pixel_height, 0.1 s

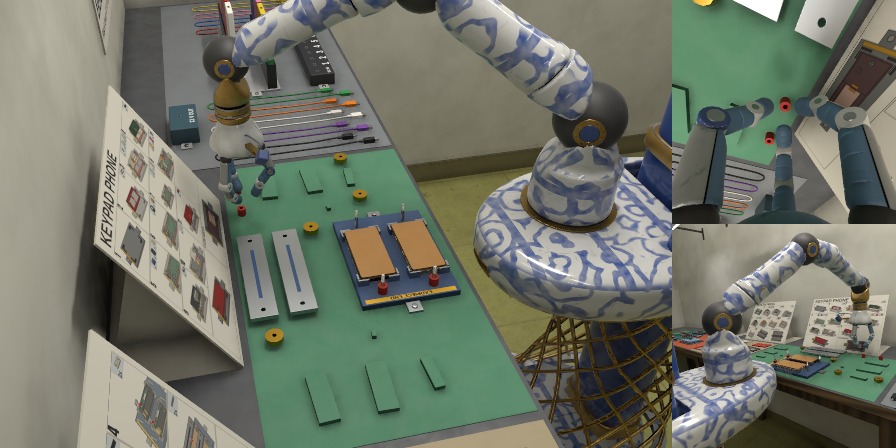R -174 705 1001, 1 100 0, -100 1 -8, 26, tips 0 -21 147, 18 10 146, -18 11 146. Base. Camera 768, -1 62 79, 100 1 0

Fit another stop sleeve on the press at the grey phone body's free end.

R238194046501503501501t500500500i500500500m500500500 B500500500
